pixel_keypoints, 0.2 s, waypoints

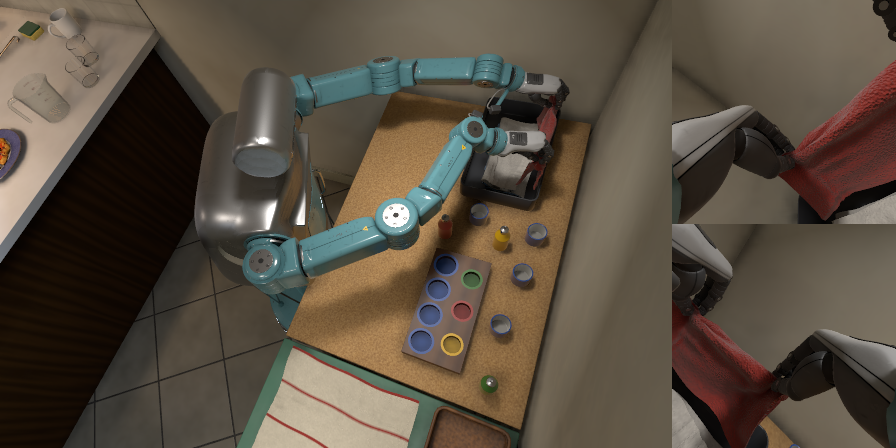R 512 -170 1107, 62 34 71, 78 -12 -62, 0, tips 14 39 124, 22 51 126, 3 52 126. L 585 -320 1180, 62 33 71, -77 11 62, 2, tips 11 -39 124, 20 -54 126, 3 -56 126. Base. Camera 1984, -21 -43 -88

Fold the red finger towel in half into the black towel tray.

R685376519697409517704407517t505531485i497478489m502489494 L701296524712333519717331523t508471486i499521490m502513493 B500500500
